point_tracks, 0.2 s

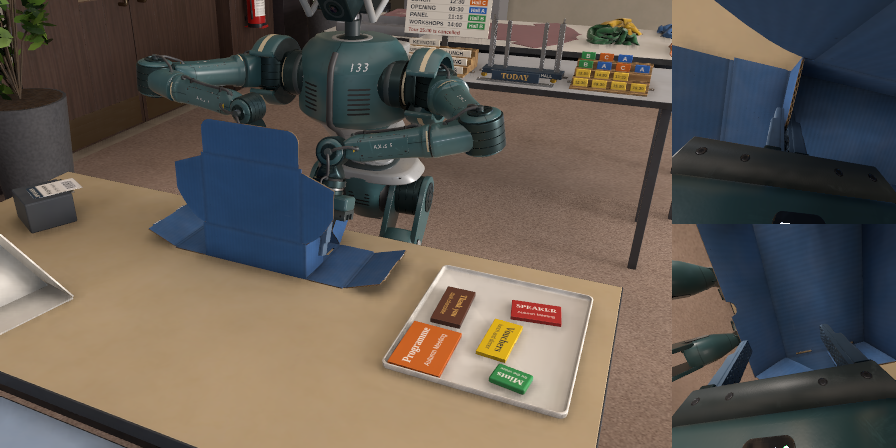R -161 -60 1507, 14 92 37, -43 40 -81, 96. L -34 53 1391, -14 97 18, -90 -20 39, 2. Base. Camera 709, -1 -89 -45
0: (254.7, 146.6, 1.462)
1: (277.3, 188.0, 1.553)
2: (251.0, 206.4, 1.460)
10: (326.6, 192.5, 1.370)
11: (314.2, 247.0, 1.396)
12: (323.7, 249.3, 1.387)
base: (0.000, 0.000, 0.000)

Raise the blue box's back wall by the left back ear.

0: (245.7, 142.1, 1.485)
1: (264.0, 182.8, 1.582)
2: (237.4, 200.5, 1.488)
10: (326.8, 194.2, 1.372)
11: (314.9, 248.5, 1.400)
12: (323.4, 250.6, 1.392)
